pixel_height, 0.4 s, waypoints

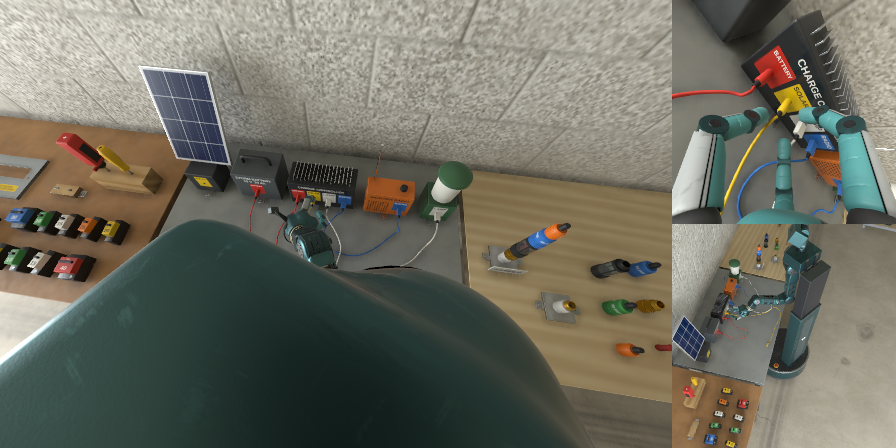R -80 696 390, 15 53 83, 90 -42 11, 42, tips 0 -29 152, 25 14 152, -26 15 152. Base. Head 41 64. Camera 769, 0 90 44, 100 0 0

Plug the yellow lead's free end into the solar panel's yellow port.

R311212093490500501501i500500500m500500500
